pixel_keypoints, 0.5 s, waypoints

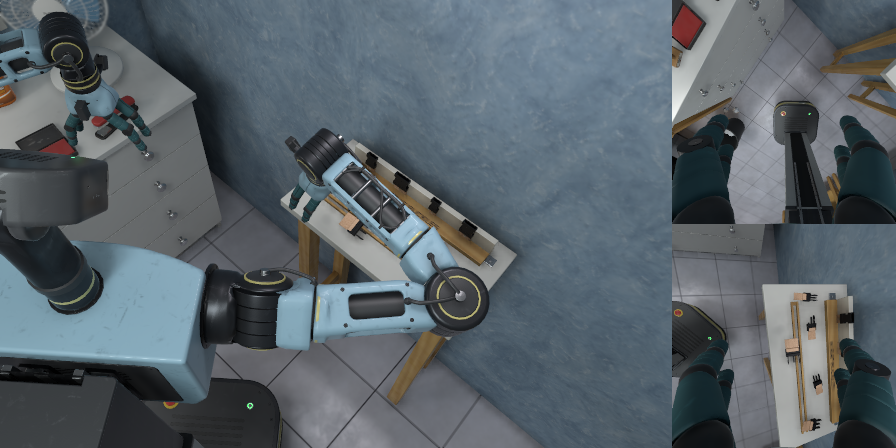R -27 -71 1037, -2 18 98, 71 -69 14, 112, tips 19 -66 131, 19 66 131, -19 66 131, -19 -66 131. L -443 -173 995, -5 53 85, 100 7 2, 112, tips 19 66 131, 19 -66 131, -19 -66 131, -19 66 131. Base. Camera 1043, 5 -53 -85

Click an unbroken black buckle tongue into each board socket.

R486436496469510482511439498t500500500i500500500m500500500r500500500 L252298500 B500500500
